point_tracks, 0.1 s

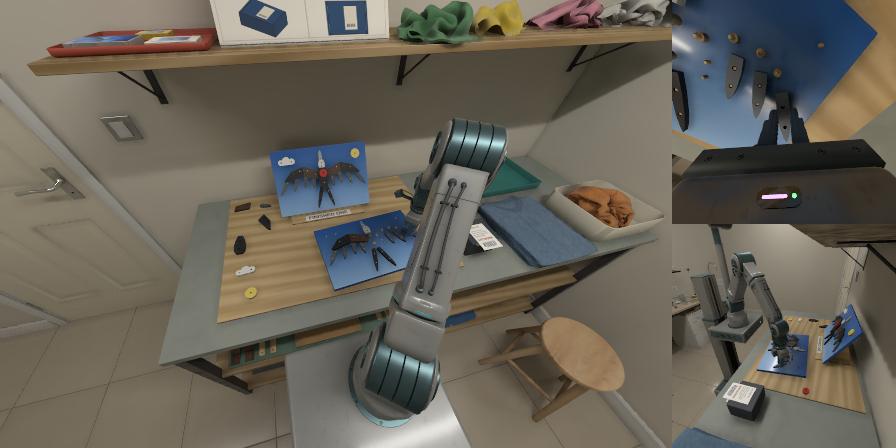R 294 28 882, 0 68 73, 58 -59 56, 16. Base. Head -14 47. Camera 1543, 0 -68 -73
0: (418.0, 207.8, 0.795)
1: (407.9, 233.0, 0.872)
2: (411.4, 227.4, 0.892)
base: (0.000, 0.000, 0.000)
head: (-0.253, 0.821)

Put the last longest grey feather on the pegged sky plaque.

0: (417.4, 209.4, 0.800)
1: (408.2, 233.0, 0.882)
2: (410.2, 229.9, 0.893)
head: (-0.252, 0.822)
